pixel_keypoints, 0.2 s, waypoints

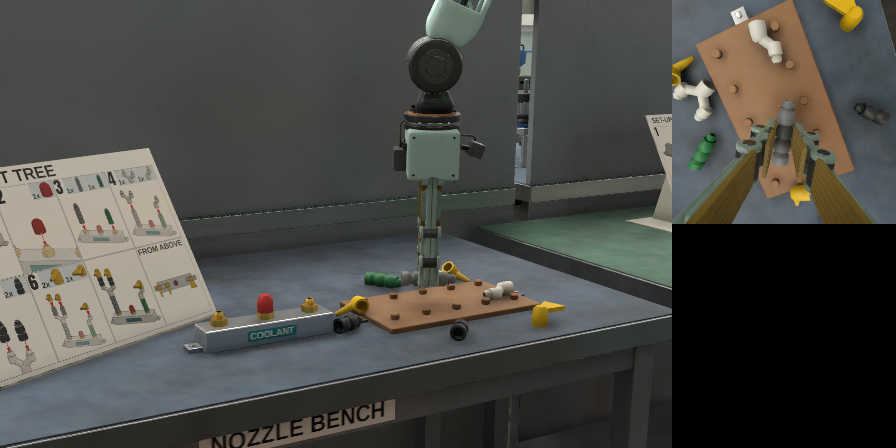R 153 75 1545, 0 97 26, -3 26 -97, 23. Base. Camera 1263, 1 -98 -21

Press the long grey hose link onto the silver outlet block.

R561453450559540468563551484 B500500500
